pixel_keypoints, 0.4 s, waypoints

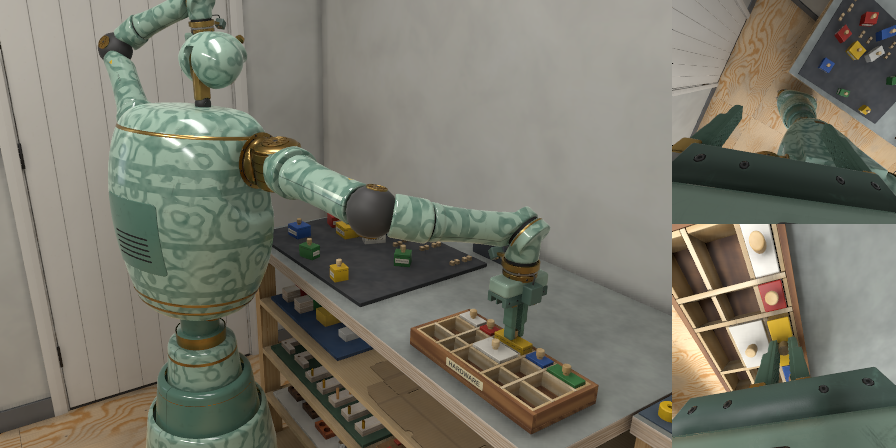R 348 209 1186, 1 94 35, 86 -19 48, 14. L -352 -411 1696, 7 91 41, 77 21 -60, 110. Base. Camera 680, -1 -94 -34

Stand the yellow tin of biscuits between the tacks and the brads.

R681580502671665505679661500 L367214500 B500500500
